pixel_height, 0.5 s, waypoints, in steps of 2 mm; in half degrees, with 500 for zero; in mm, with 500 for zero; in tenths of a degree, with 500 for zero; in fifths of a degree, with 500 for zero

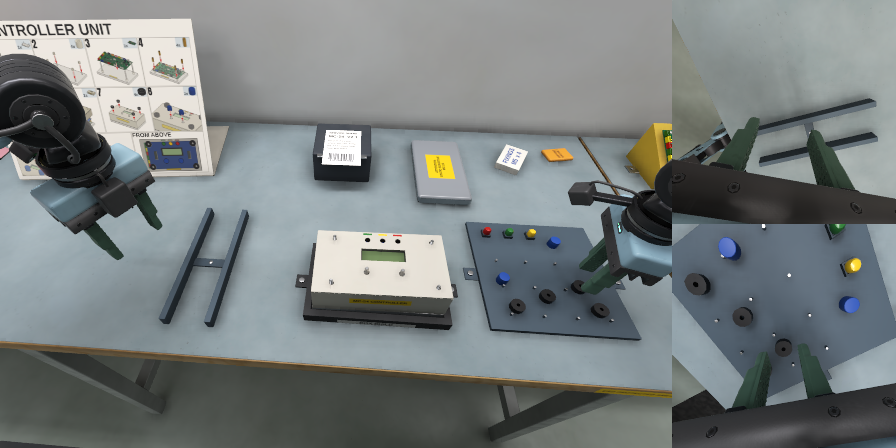R 395 442 268, 0 100 1, 36 -1 93, 32. L -294 378 297, 0 100 -1, 54 1 84, 55. Base. Head 4 50. Camera 1294, 0 77 64, 100 0 0

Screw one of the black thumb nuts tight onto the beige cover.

R581284412500500500500 L133234458500500500500 B500500500
